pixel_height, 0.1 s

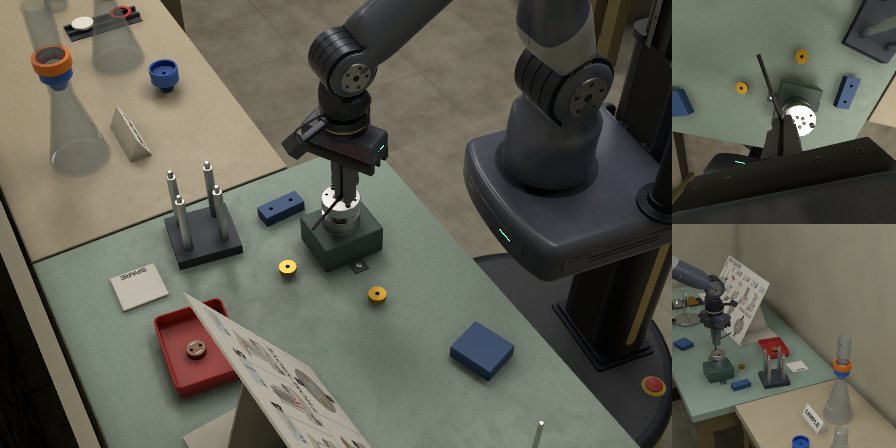R -4 873 911, 0 100 0, -86 0 52, 3. Base. Camera 1009, -1 72 70, 100 2 0

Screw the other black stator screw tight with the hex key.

R343190136500554500497 B500500500
